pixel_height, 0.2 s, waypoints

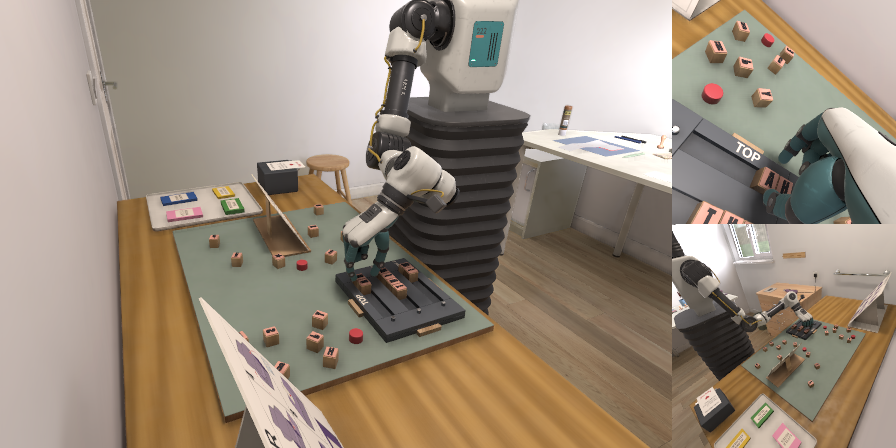R 63 462 733, -1 100 0, -92 -1 -40, 18, tips 15 24 124, 15 70 125, 7 44 67, -10 41 60, -22 41 53. Base. Camera 534, 1 44 90, 100 -2 0

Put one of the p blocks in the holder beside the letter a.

R352268077500509500503t500498500i500501500m500501503r500500502l501498504 B500500500
